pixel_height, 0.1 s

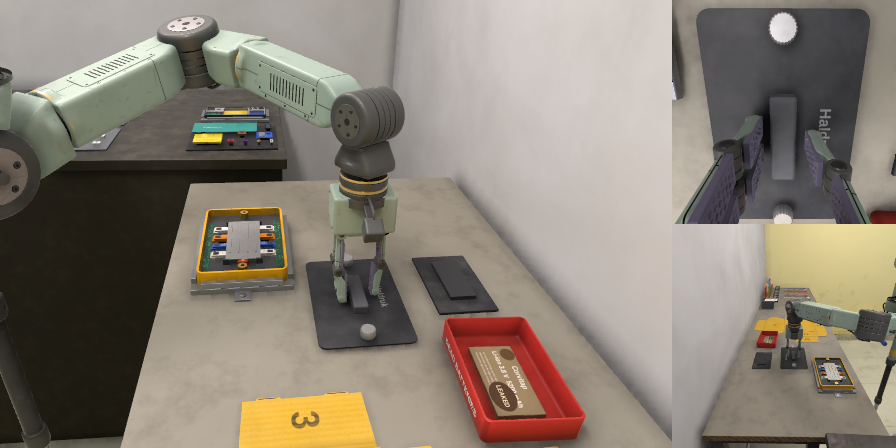R 46 427 617, 0 100 0, 99 0 14, 36. Base. Camera 459, 2 47 88, 100 -3 0

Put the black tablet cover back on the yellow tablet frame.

R356284028500500500500 B500500500
